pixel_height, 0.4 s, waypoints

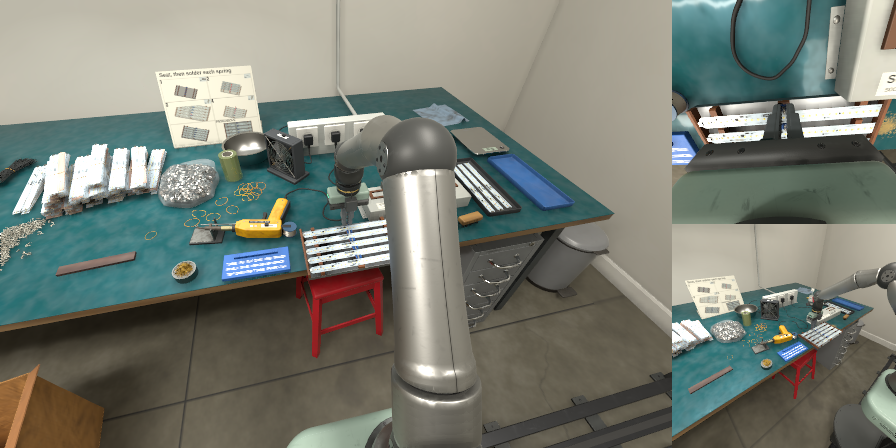R 33 605 635, 0 100 0, 98 0 22, 7. Base. Camera 640, 0 70 72, 100 0 0

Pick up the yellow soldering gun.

R347212073500500500535 B500500500
